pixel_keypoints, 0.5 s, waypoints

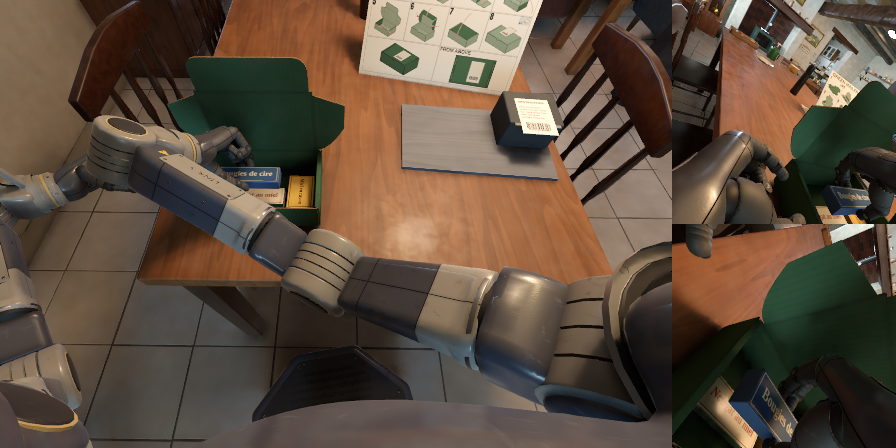R -180 -99 609, 50 43 75, 0 -87 49, 33, tips 15 20 125, 24 68 125, 7 68 125, -11 43 56, -22 42 51. L -355 -96 586, 95 15 27, 0 87 -49, 24, tips 15 -20 124, 15 -73 125, 7 -44 74, -10 -40 66, -22 -39 60. Base. Head -9 60. Camera 1338, 0 -49 -87

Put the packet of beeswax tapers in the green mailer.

R369396587413458582416435568t500515497i500493498m499494498r500500500l500500500 L238403500t500500500i500500500m500500500r500500500l500500500 B500500500
